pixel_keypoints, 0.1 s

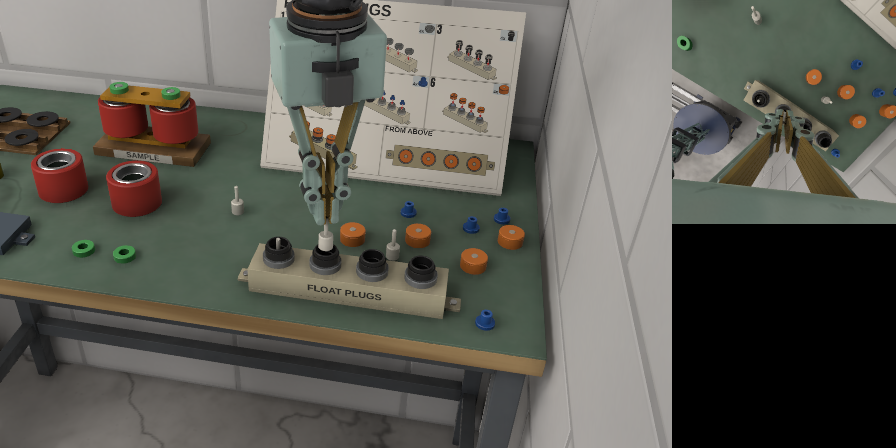R -14 -26 938, -2 81 58, 97 -13 22, 4. Base. Camera 661, 2 -81 -58

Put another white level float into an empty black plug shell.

R490352504481475504495472503 B500500500
